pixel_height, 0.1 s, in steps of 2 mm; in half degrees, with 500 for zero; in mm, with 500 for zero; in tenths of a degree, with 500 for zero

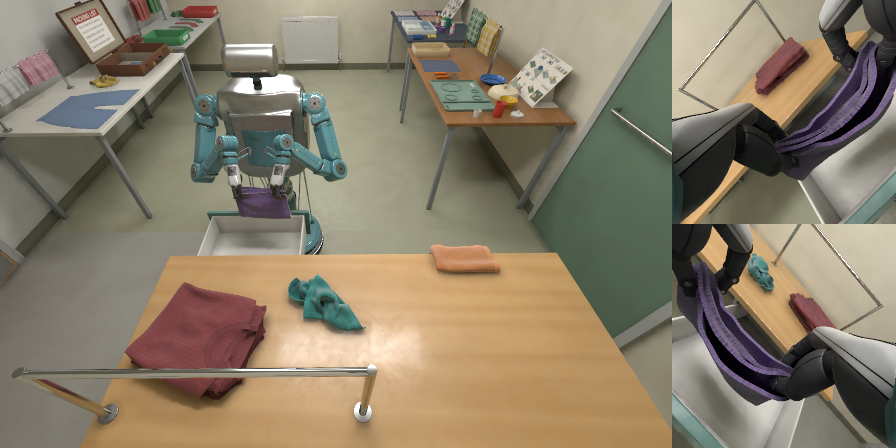R -417 862 1004, 1 100 -4, 17 -4 -98, 4, tips 16 36 124, 20 54 124, 4 56 124. L -250 860 1004, -1 100 -3, 14 4 99, 9, tips 15 -32 125, 21 -56 125, 4 -56 124. Base. Camera 1793, 0 72 70, 100 1 0

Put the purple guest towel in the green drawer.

R240195466500500501496t501519493i500489496m500495498 L278195467500500500491t502475491i500511495m500505498 B497468500
